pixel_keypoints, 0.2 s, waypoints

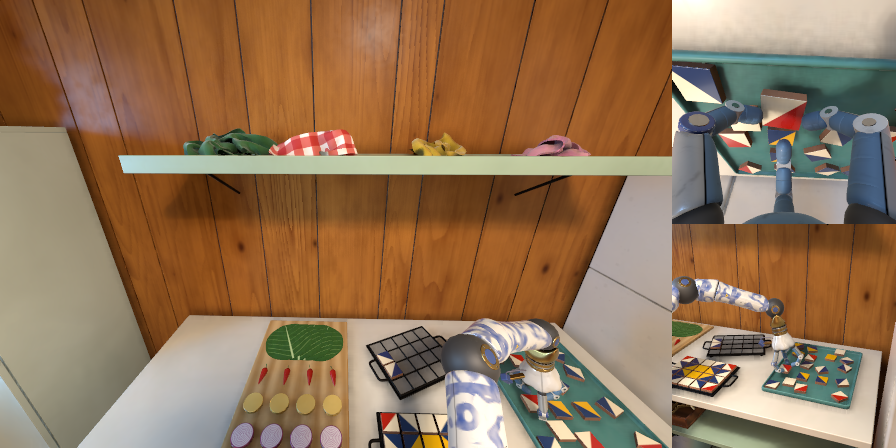R 587 513 697, 25 92 31, 49 -40 78, 39, tips 0 -34 136, 23 17 132, -17 10 129. Base. Camera 767, 0 -94 -35

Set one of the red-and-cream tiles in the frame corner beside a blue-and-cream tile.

R695707502696762511693741497t500509495i494492496m501499500 B500500500
